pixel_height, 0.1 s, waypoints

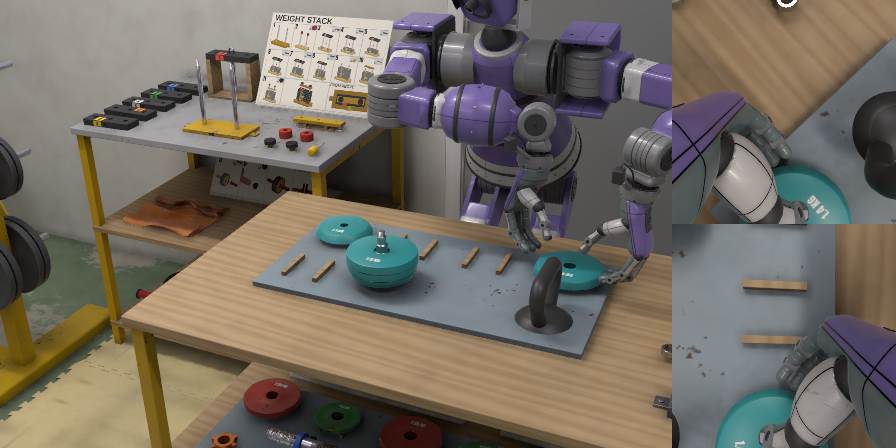R 346 754 1460, 28 71 -64, -44 69 58, 45, tips 15 17 125, 21 77 125, 4 77 125, -12 77 121. L 433 755 1362, -61 71 34, -53 -69 49, 45, tips 15 -17 124, 21 -77 126, 4 -77 126, -12 -77 121. Base. Camera 831, -2 43 90, 100 4 0

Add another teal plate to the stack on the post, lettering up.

R533245061500501500490t500505500i500495500m500496500r500495500 L597270061500501500490t500495500i500505500m500505500r500505500 B500500500
